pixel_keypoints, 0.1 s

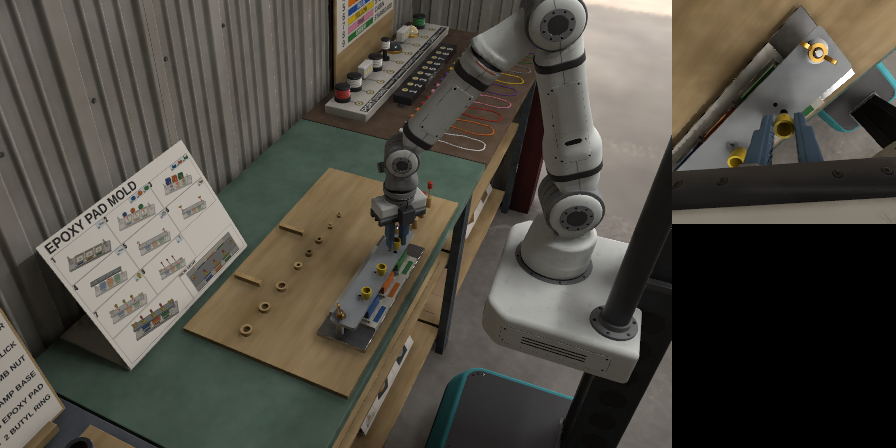R 134 37 1365, 1 78 62, 91 -26 31, 20. Base. Camera 986, 0 -78 -63

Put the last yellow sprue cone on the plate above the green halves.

R562462503552529504565523502 B500500500
